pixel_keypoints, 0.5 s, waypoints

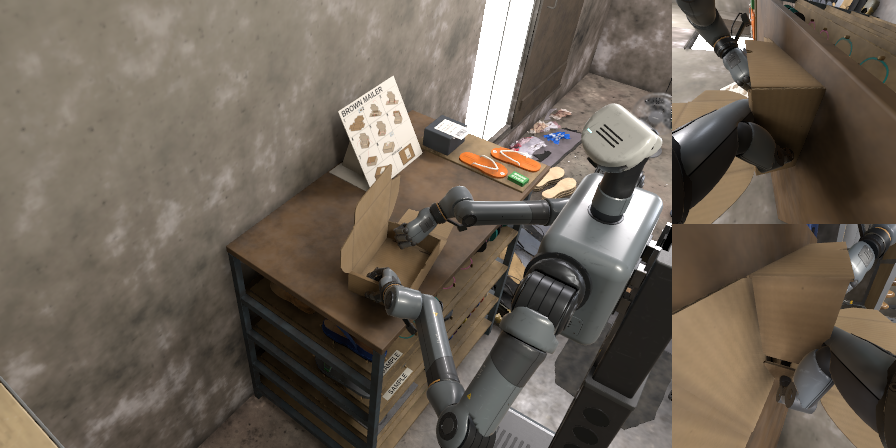R 188 40 1761, -64 14 75, -54 62 -58, 0, tips 14 31 108, 24 45 104, 6 45 64, -14 43 56. L 97 187 1590, -63 26 73, -48 61 -63, 8, tips 16 -37 123, 25 -61 123, 6 -62 123, -14 -61 120. Base. Camera 1249, 0 -73 -68

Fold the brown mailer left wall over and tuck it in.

R589512504561517503557523503t505519491i499491494m500500500r500500500 L560585495531604501534596497t504471487i499509497m500506498r500503499 B500500500
